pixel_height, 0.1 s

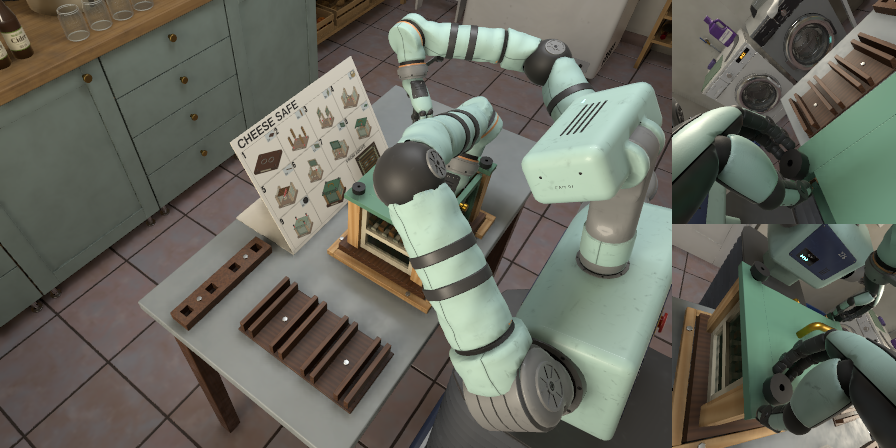R 186 707 895, -1 100 0, 20 0 -98, 33, tips 12 17 104, 21 62 105, 5 63 105. L 180 704 606, 1 100 0, 50 -1 87, 33, tips 13 -17 104, 20 -63 105, 5 -63 105. Base. Camera 917, 0 76 65, 100 0 0

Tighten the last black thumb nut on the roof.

R417129210501443499501t500500500i500500500m500500500 L431223213500445500501t500501500i500500500m500500500 B500500500
